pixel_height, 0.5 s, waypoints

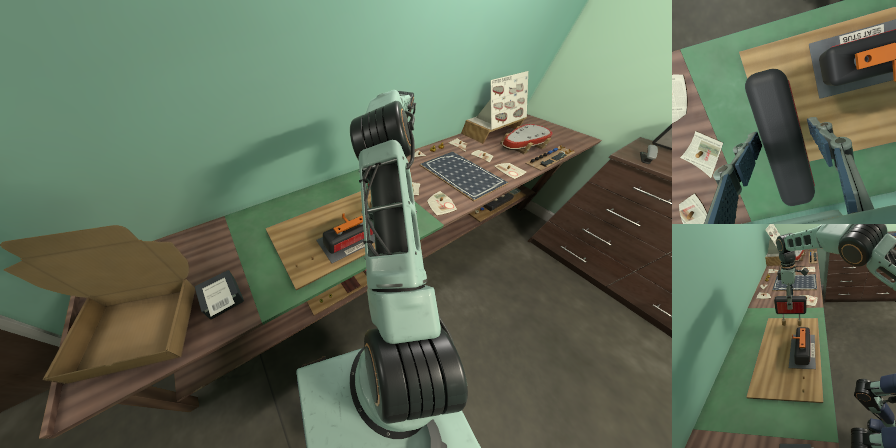R 189 528 706, 0 100 -1, -86 0 -51, 71. Base. Camera 698, 0 74 68, 100 0 0

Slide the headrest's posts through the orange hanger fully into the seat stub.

R384183159500500500500 B500500500
